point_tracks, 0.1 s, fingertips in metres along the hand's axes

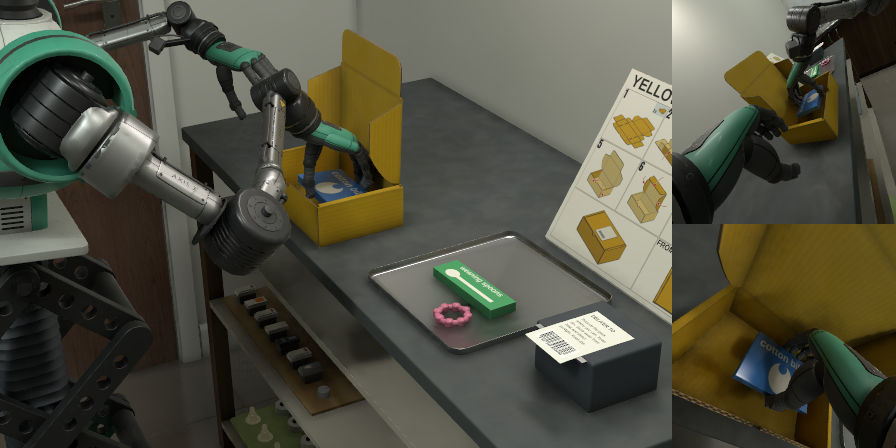R -1 -67 1913, 4 89 45, 90 -23 38, 80, tips 15 0 124, 21 95 125, 4 96 125, -12 92 121, -28 91 108. L -151 -213 2055, 36 91 20, -72 14 68, 55, tips 15 -12 125, 21 -82 126, 4 -82 125, -12 -83 122, -27 -84 109. Base. Camera 1679, -3 -89 -45
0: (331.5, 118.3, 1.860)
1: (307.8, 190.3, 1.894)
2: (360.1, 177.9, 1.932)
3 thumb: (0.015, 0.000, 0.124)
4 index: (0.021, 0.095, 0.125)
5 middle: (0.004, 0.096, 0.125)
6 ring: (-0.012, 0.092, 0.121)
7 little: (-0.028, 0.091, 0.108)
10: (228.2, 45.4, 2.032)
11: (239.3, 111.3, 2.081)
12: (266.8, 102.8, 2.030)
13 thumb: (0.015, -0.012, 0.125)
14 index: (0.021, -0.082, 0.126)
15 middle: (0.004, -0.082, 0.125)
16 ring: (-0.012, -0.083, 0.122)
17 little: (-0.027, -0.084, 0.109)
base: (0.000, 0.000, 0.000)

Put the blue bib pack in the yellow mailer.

0: (332.6, 133.9, 1.871)
1: (313.1, 204.2, 1.909)
2: (357.3, 193.3, 1.941)
3 thumb: (0.016, 0.019, 0.125)
4 index: (0.021, 0.083, 0.126)
5 middle: (0.004, 0.090, 0.125)
6 ring: (-0.012, 0.091, 0.121)
10: (228.3, 45.5, 2.032)
11: (239.3, 111.4, 2.081)
12: (266.8, 103.0, 2.029)
14 index: (0.021, -0.083, 0.126)
